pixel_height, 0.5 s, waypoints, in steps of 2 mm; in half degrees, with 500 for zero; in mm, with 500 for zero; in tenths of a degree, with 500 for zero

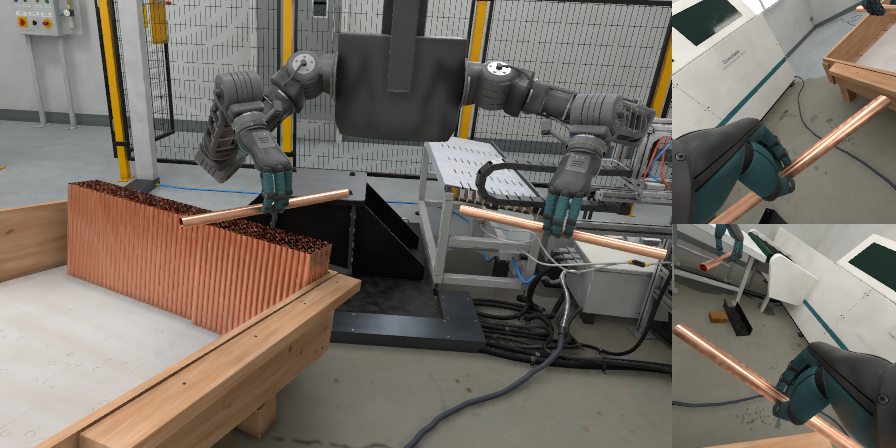R -102 327 887, 0 100 0, 60 0 -80, 13, tips 14 31 125, 22 59 125, 5 59 126, -12 59 121. L 413 334 842, 1 100 1, 55 -1 84, 14, tips 14 -32 124, 21 -61 125, 5 -62 123, -12 -59 121. Base. Camera 1145, 2 38 93, 100 -4 0

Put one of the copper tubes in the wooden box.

R273203409499500500487t501524492i498487495m500494497r500496499 L553226406500500500486t500481493i499513495m499501499r500504498 B559501416
